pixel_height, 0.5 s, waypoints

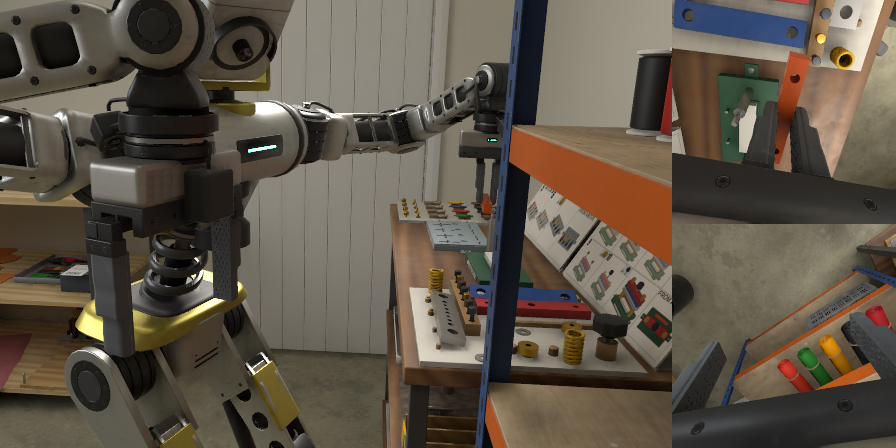R -120 178 430, 0 100 0, 45 0 89, 110. L 282 208 1063, 0 100 0, -98 0 18, 13. Base. Camera 399, 0 24 97, 100 -2 0

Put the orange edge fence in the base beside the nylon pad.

R175308221500500500500 L485196191500500500487 B528502567
